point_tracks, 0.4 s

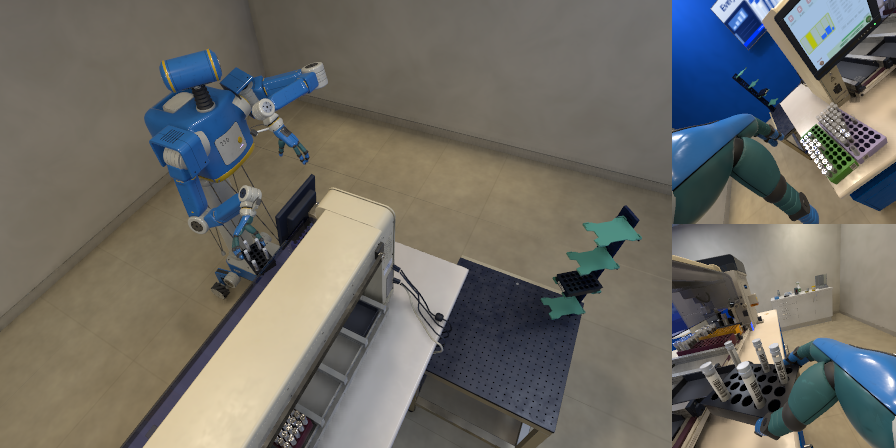R -327 100 1607, 51 86 1, -82 49 -31, 81, tips 15 1 125, 24 98 125, 7 96 125. L -177 -272 1679, 9 64 76, -88 -31 37, 96, tips 15 12 123, 21 -106 124, 4 -106 125. Base. Camera 1693, -9 -65 -76
0: (235.8, 222.4, 1.606)
1: (262.8, 242.1, 1.623)
2: (240.1, 255.3, 1.592)
3: (0.015, 0.001, 0.125)
4: (0.024, 0.098, 0.125)
5: (0.007, 0.096, 0.125)
10: (286.4, 132.8, 1.588)
11: (280.0, 153.1, 1.700)
12: (303.8, 160.1, 1.657)
13: (0.015, 0.012, 0.123)
14: (0.021, -0.106, 0.124)
15: (0.004, -0.106, 0.125)
base: (0.000, 0.000, 0.000)

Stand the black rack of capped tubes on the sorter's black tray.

0: (235.8, 222.2, 1.606)
1: (261.1, 242.9, 1.620)
2: (241.8, 254.2, 1.594)
3: (0.018, 0.030, 0.124)
4: (0.023, 0.079, 0.127)
5: (0.006, 0.082, 0.125)
10: (286.5, 132.7, 1.588)
11: (280.1, 153.1, 1.700)
12: (303.8, 160.0, 1.658)
base: (0.005, -0.112, -0.003)
